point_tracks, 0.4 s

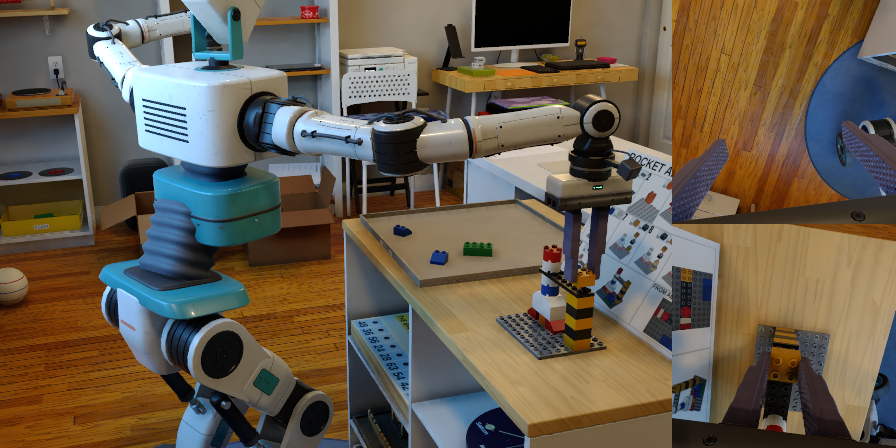R 405 79 1310, 2 95 32, -97 10 -24, 31. L -340 -315 2246, 3 95 32, 67 22 -71, 128. Base. Camera 640, -3 -95 -32
0: (586.7, 201.5, 1.272)
1: (594.6, 269.5, 1.316)
2: (567.2, 273.0, 1.304)
10: (211.4, 68.5, 2.208)
11: (229.8, 114.5, 2.194)
12: (200.2, 108.4, 2.298)
base: (0.000, 0.000, 0.000)

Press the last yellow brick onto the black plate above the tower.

0: (586.5, 206.5, 1.274)
1: (586.1, 275.3, 1.314)
2: (575.3, 276.7, 1.309)
